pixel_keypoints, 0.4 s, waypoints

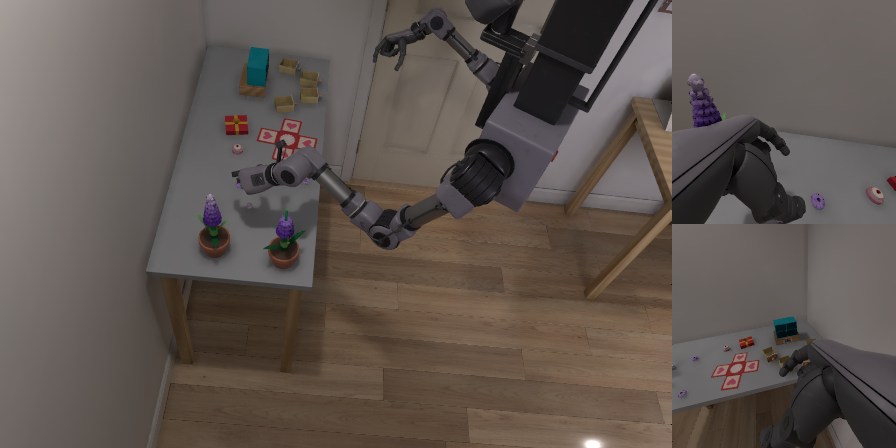R 178 -567 2043, -35 90 25, -86 -42 28, 45, tips 15 5 124, 24 87 126, 5 44 74, -11 40 66, -27 37 59. L -266 -149 1760, -25 -7 97, 94 -24 23, 36, tips 15 -11 125, 24 -82 126, 5 -44 74, -11 -40 66, -27 -37 60. Base. Camera 2296, 11 -58 -80

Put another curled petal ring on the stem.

R562209500556263501542255499t500499500i500500500m500500499r500500500l500500500 L400435581413435576393435580t500500500i500499500m500500499r500500500l500500500 B500500500
